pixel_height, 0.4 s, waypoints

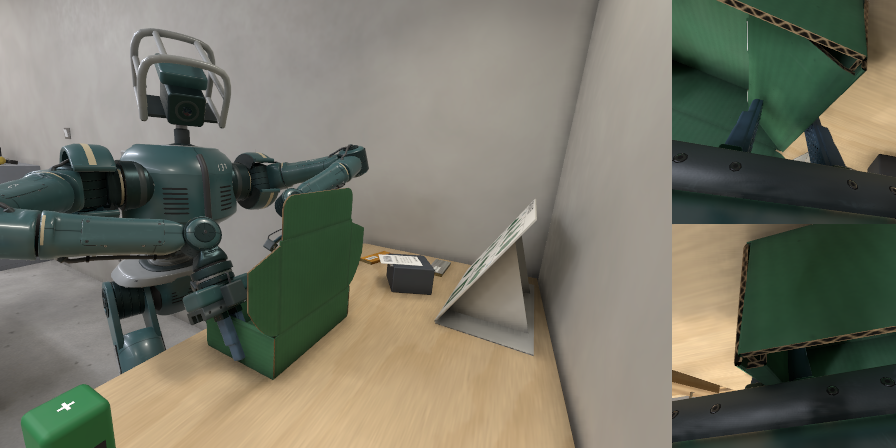R -142 337 467, 43 86 -27, 50 2 86, 9. L -23 298 657, 39 83 -40, 48 19 86, 46. Base. Camera 360, 1 22 97, 100 -6 0

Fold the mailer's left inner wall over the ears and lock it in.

R241351019497499498491 L318292044524501487482 B500500500
